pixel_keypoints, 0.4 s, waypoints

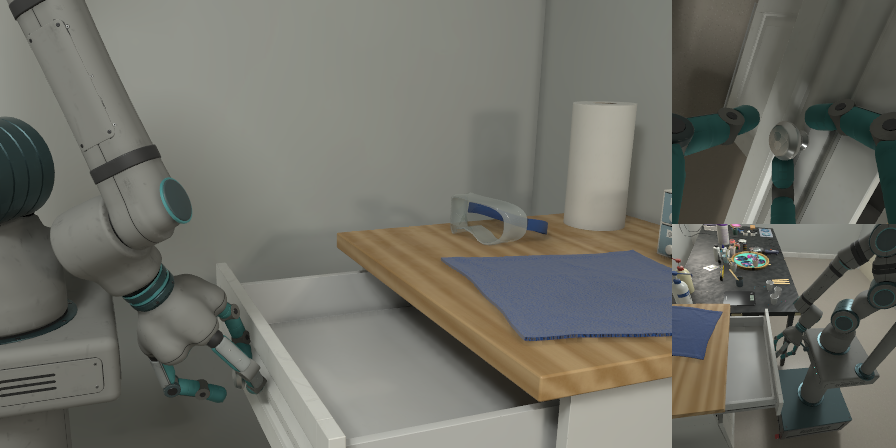R -131 204 936, 47 67 57, 82 -57 -1, 47, tips 0 -35 179, 30 14 177, -28 15 177. Camera 1219, 0 -97 -24

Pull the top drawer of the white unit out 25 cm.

R344617478370730476420675483t500502500i503506503m488508504
